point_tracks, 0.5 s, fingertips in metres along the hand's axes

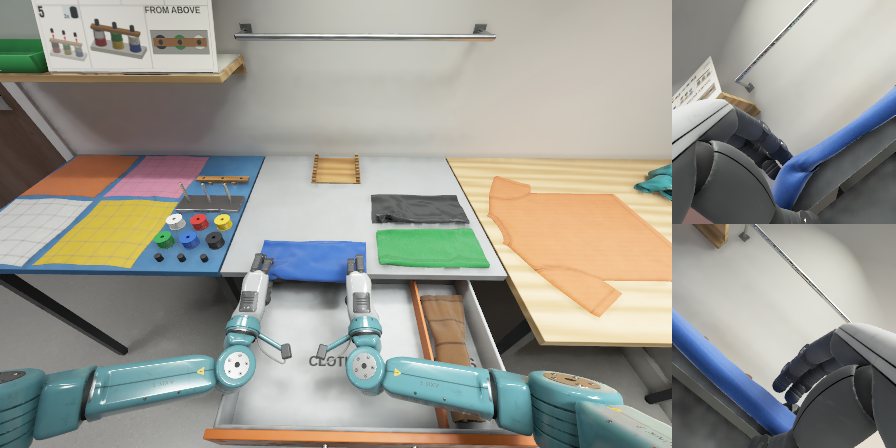R 43 123 631, 1 -17 99, 1 -99 -17, 42, tips 15 19 125, 21 76 125, 4 75 125. L -164 121 632, 1 -17 99, -1 99 17, 41, tips 15 -19 124, 21 -75 126, 4 -76 125. Base. Head 0 45. Camera 1293, 0 -71 -71
0: (356.2, 295.6, 0.513)
1: (352.4, 285.6, 0.636)
2: (352.8, 261.4, 0.626)
3 thumb: (0.015, 0.019, 0.125)
4 index: (0.021, 0.076, 0.125)
5 middle: (0.004, 0.075, 0.125)
10: (251.8, 294.5, 0.514)
11: (268.2, 284.6, 0.638)
12: (267.3, 260.6, 0.627)
13 thumb: (0.015, -0.019, 0.124)
14 index: (0.021, -0.075, 0.126)
15 middle: (0.004, -0.076, 0.125)
base: (0.000, 0.000, 0.000)
head: (0.001, 0.785)

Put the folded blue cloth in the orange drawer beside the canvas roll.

0: (355.9, 299.5, 0.511)
1: (352.2, 285.7, 0.633)
2: (352.5, 266.7, 0.624)
3 thumb: (0.015, 0.025, 0.124)
4 index: (0.021, 0.069, 0.125)
5 middle: (0.004, 0.069, 0.125)
10: (251.4, 297.9, 0.513)
11: (267.9, 284.7, 0.635)
12: (267.1, 266.2, 0.627)
13 thumb: (0.015, -0.026, 0.124)
14 index: (0.021, -0.066, 0.125)
15 middle: (0.004, -0.067, 0.125)
head: (0.003, 0.784)
